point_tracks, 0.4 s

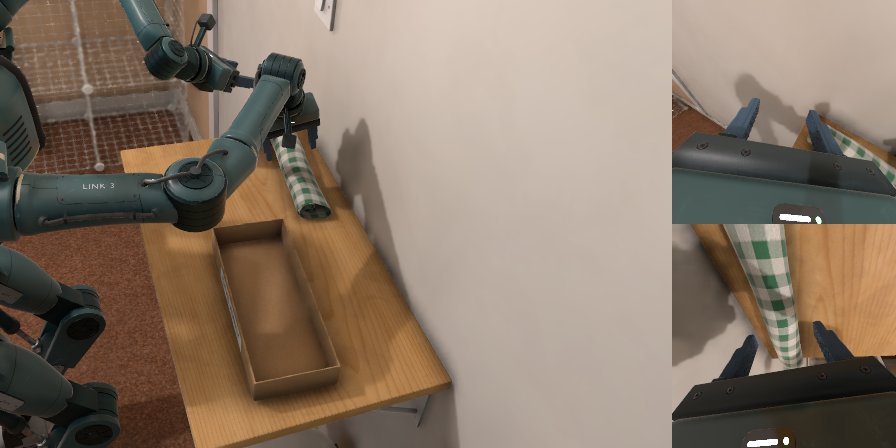R -89 -148 1332, 0 50 87, -95 28 -16, 78. L -193 -311 1428, 57 -4 82, 69 57 -45, 66. Base. Camera 879, 11 -73 -67
0: (285.3, 106.8, 1.227)
1: (313.3, 139.9, 1.339)
2: (265.0, 153.4, 1.324)
10: (200.1, 65.0, 1.329)
11: (255.4, 83.3, 1.408)
12: (229.2, 63.9, 1.447)
base: (0.000, 0.000, 0.000)

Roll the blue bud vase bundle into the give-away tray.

0: (288.1, 113.2, 1.244)
1: (315.7, 145.4, 1.356)
2: (267.9, 158.5, 1.341)
10: (200.2, 65.1, 1.329)
11: (255.5, 83.3, 1.409)
12: (229.3, 63.9, 1.447)
